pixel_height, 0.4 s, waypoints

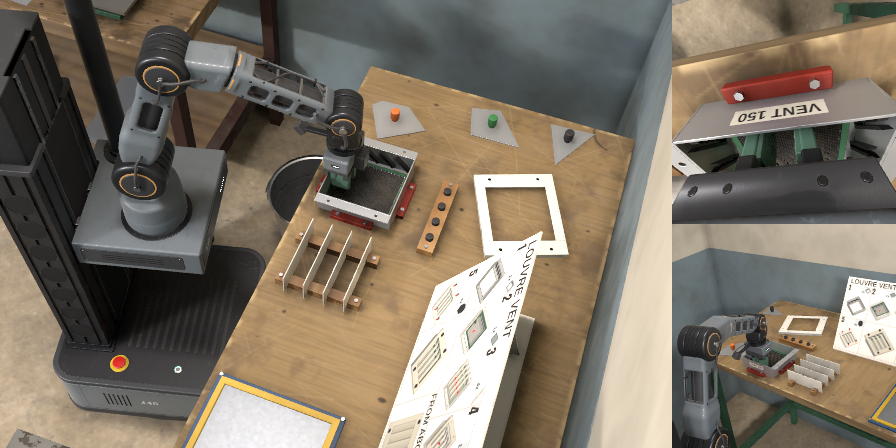R 26 1364 1084, 0 100 0, 36 0 93, 20. Base. Camera 1386, 1 82 58, 100 -1 0

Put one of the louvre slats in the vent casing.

R343161073500505500504 B500500500
